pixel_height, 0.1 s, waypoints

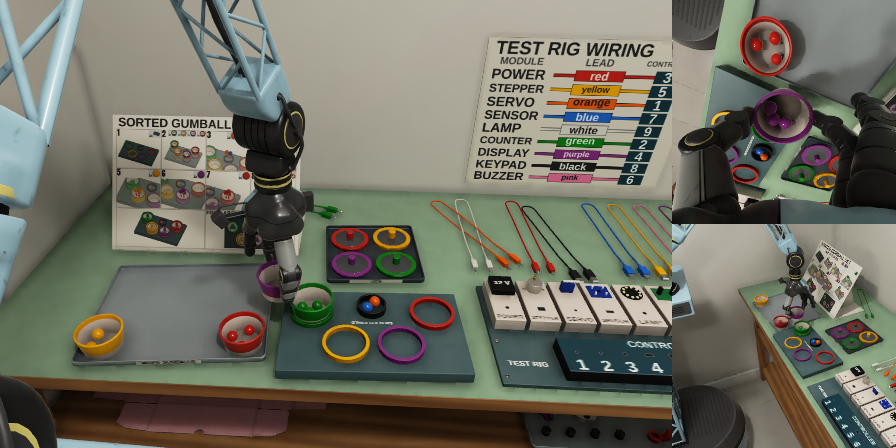R -95 562 703, 0 100 0, -37 0 93, 69, tips 0 -49 176, 30 95 176, 0 44 178, -30 95 176. Camera 679, 1 54 84, 100 -1 0

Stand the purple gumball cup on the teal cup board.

R322280124500525500486t500510499i500499500m500484498r500501499
